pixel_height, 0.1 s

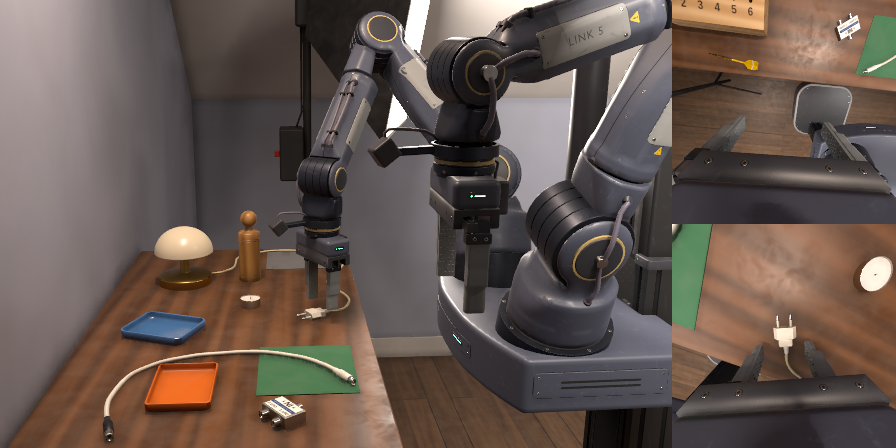R -24 453 1260, 0 100 0, -55 -1 84, 58. L 134 250 747, 0 100 0, -9 0 100, 110. Base. Camera 490, 0 24 97, 100 0 0

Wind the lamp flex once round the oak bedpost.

R321298033500501500494 L458281240500500500500 B500500500
